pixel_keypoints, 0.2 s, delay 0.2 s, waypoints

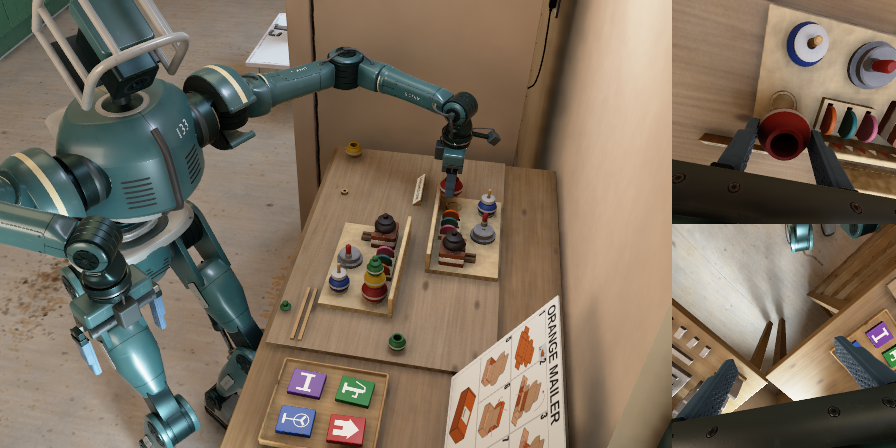R -326 186 1067, 2 76 65, 68 -49 55, 110. L 275 -94 1633, 1 77 64, -23 63 -74, 55. Base. Camera 1088, -2 -76 -65

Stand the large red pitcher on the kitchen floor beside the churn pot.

R275595500 L622392512615466514619442510 B500500500
